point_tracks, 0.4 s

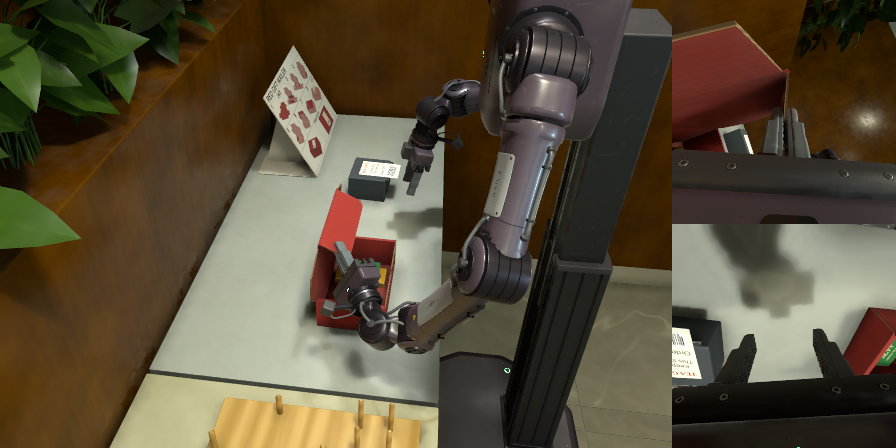R 196 -107 1607, -20 81 56, 4 57 -82, 59. L 7 53 1284, -37 -73 57, 40 -68 -62, 2. Base. Camera 1027, -2 -80 -60
0: (421.2, 143.4, 1.541)
1: (406.4, 175.4, 1.640)
2: (410.6, 190.9, 1.575)
10: (360.1, 292.9, 1.215)
11: (340.3, 244.4, 1.277)
12: (336.1, 251.2, 1.290)
base: (0.000, 0.000, 0.000)

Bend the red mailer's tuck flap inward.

0: (421.4, 143.4, 1.541)
1: (406.5, 175.4, 1.640)
2: (410.7, 190.9, 1.575)
10: (364.7, 282.5, 1.197)
11: (340.0, 240.0, 1.270)
12: (338.6, 247.1, 1.283)
